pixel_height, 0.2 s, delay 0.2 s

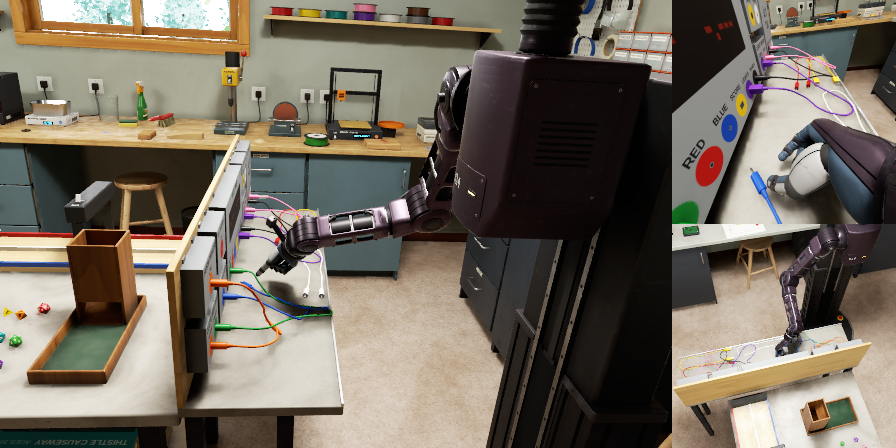R -149 566 1070, -69 72 -4, 18 23 96, 12, tips 12 22 105, 13 56 106, 6 37 62, -8 34 56, -17 33 50. Base. Camera 611, 2 38 93, 100 -6 0

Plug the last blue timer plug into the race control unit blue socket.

R258275037522525500499t500501500i499500500m499500500l500500500 B500500500
